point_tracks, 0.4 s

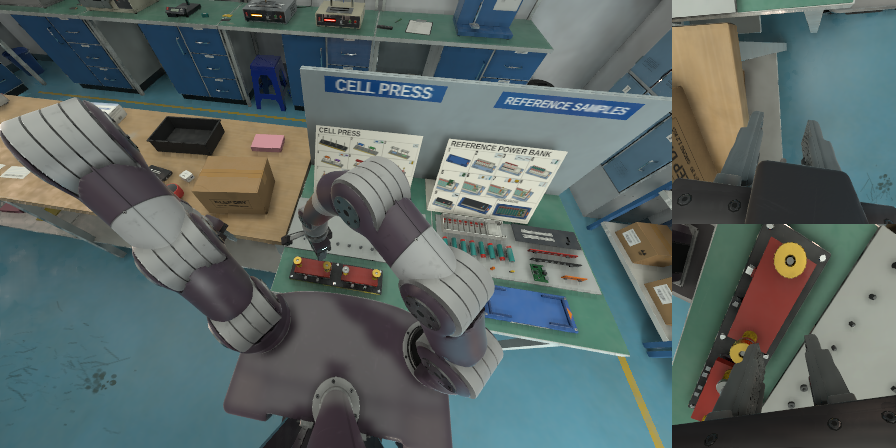R -59 92 760, -1 53 85, -49 -75 45, 39. L -349 68 721, 12 41 91, -39 86 -33, 39. Base. Camera 1639, 0 -53 -85
0: (315.4, 233.0, 0.658)
1: (321.6, 257.4, 0.746)
2: (313.7, 243.3, 0.773)
10: (202.0, 229.9, 0.612)
11: (221.5, 252.3, 0.711)
12: (231.6, 235.9, 0.731)
base: (0.000, 0.000, 0.000)

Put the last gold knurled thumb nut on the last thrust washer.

0: (340.3, 229.2, 0.677)
1: (347.8, 248.7, 0.775)
2: (331.3, 244.4, 0.783)
10: (201.9, 229.9, 0.613)
11: (221.3, 252.2, 0.711)
12: (231.4, 235.9, 0.731)
